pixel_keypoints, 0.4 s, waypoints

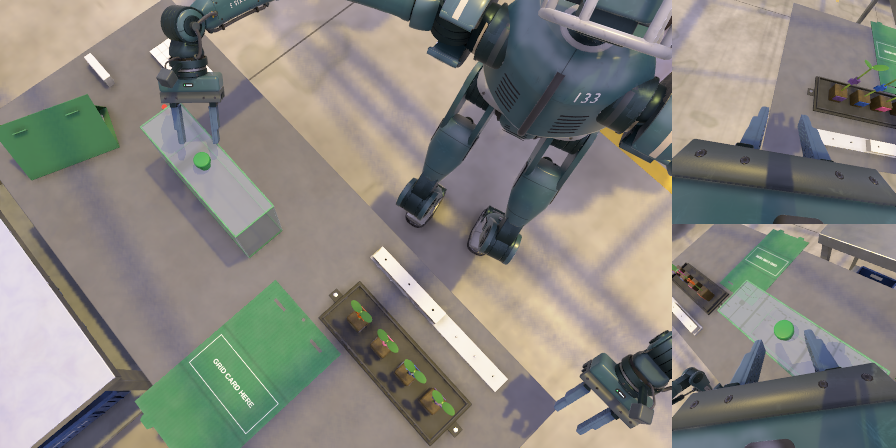R -270 -172 1026, 1 88 47, -100 1 0, 56. L 423 343 932, -53 66 53, -66 -72 22, 42. Base. Camera 1160, 0 -30 -95

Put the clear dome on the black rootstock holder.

R358317522384405521347405521 L789734500 B500500500
